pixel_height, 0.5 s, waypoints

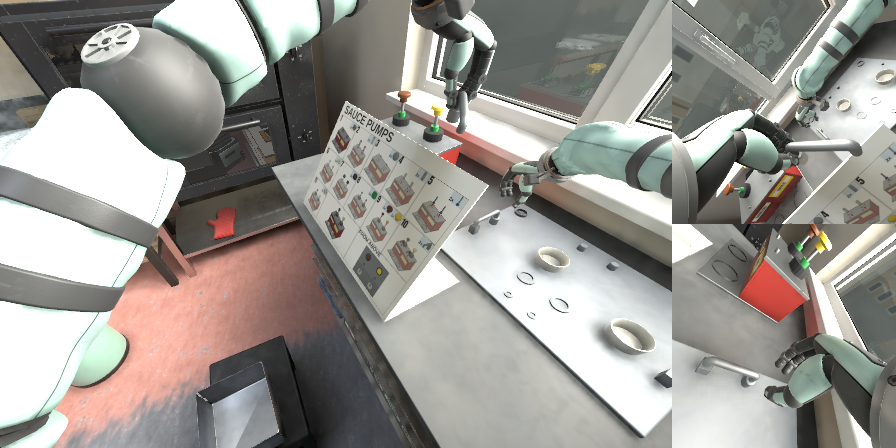R 389 387 482, 4 100 2, -5 -2 100, 27, tips 13 19 104, 20 59 105, 5 59 105. L 174 137 409, 1 100 5, -92 2 -40, 2, tips 12 -31 105, 21 -49 106, 5 -43 104. Base. Head 13 31. Camera 484, -3 68 73, 100 5 0

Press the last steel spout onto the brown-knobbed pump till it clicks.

R499207062500499500501t500500500i500500500m500500500 L456097347500500500498t501497499i499503499m500499500 B500500500
